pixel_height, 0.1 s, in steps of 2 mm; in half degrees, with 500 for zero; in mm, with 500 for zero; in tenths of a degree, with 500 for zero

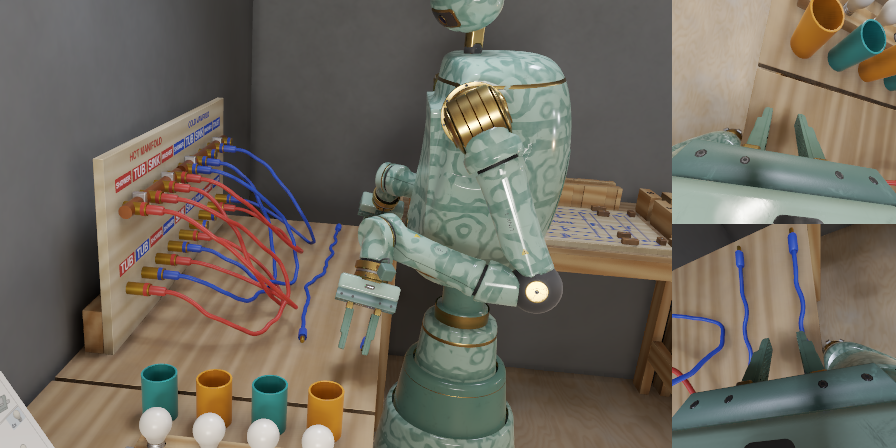R 131 583 1692, -17 84 52, 98 20 0, 35. L 67 585 1060, -21 85 -49, -98 -18 11, 32. Base. Camera 1460, 2 32 95, 100 -6 0

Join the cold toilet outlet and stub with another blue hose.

R371230438499500500500 L354343438500500500500 B498476500
